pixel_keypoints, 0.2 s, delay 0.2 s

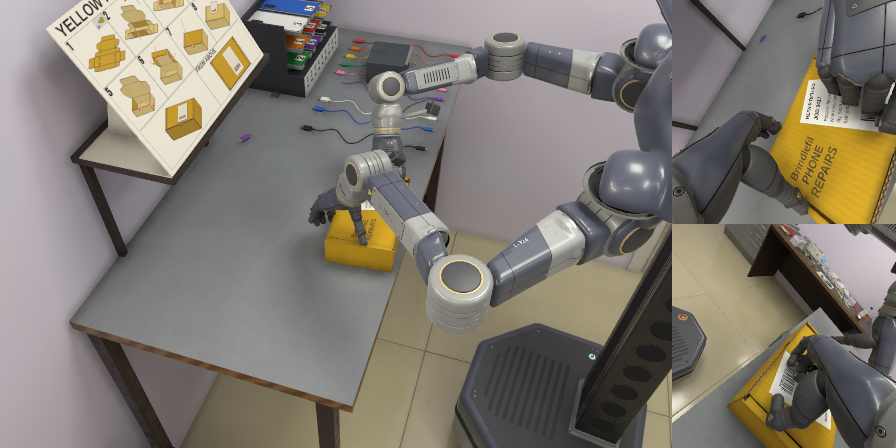R 129 -65 1355, 2 72 69, 3 69 -72, 28, tips 18 16 107, 16 75 107, 6 44 75, -10 41 66, -22 39 59. L 18 8 1280, 12 76 63, 66 42 -63, 96, tips 13 13 122, 21 -98 126, 4 -106 125, -12 -107 122, -28 -103 103. Base. Camera 1005, -2 -69 -73

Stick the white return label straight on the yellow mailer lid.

R559397499555454494557468502t497507498i500500500m500500500r500500500l500500500 L502440504525523508493491501t506485504i501507502m500500500r500500500l500498500 B500500500
